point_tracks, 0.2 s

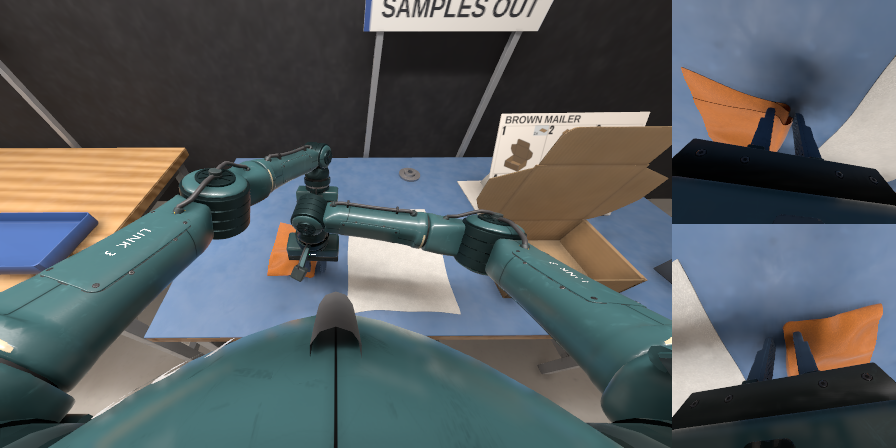R -52 111 579, -2 61 79, -100 -3 0, 26. L -52 8 666, -2 86 50, 100 3 -2, 26. Base. Head 0 49. Camera 526, 0 -66 -75
0: (312.2, 240.2, 0.484)
1: (323.8, 266.2, 0.579)
2: (305.9, 265.6, 0.579)
10: (316.6, 187.8, 0.606)
11: (325.3, 226.1, 0.666)
12: (309.9, 225.6, 0.667)
base: (0.000, 0.000, 0.000)
head: (-0.001, 0.848)

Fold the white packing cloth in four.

0: (311.9, 237.4, 0.479)
1: (325.5, 264.2, 0.573)
2: (303.8, 263.5, 0.573)
10: (316.4, 185.5, 0.600)
11: (326.7, 224.3, 0.660)
12: (308.1, 223.8, 0.661)
head: (-0.001, 0.847)
